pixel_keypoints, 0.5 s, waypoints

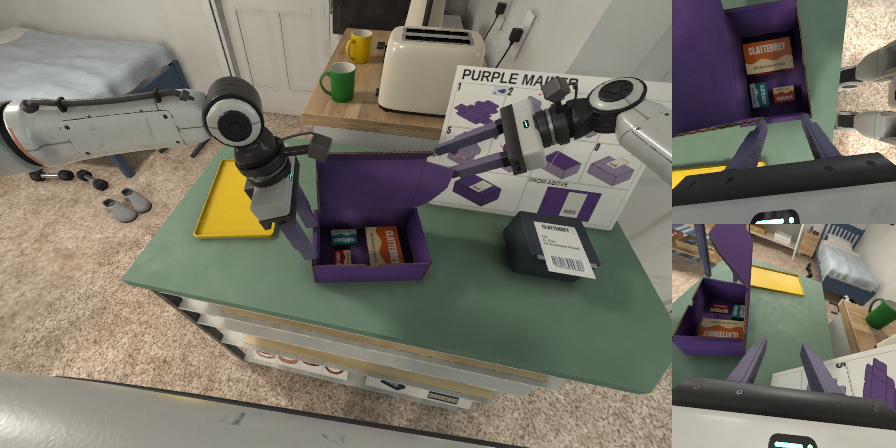R 220 -130 565, -77 18 61, 18 -86 48, 62. L -50 25 508, 26 59 76, 3 78 -62, 62. Base. Head 8 52. Camera 503, 0 -62 -79

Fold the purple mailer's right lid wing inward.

R669374500604430499603386500 L449466534473554529474501526 B500500500 E501500
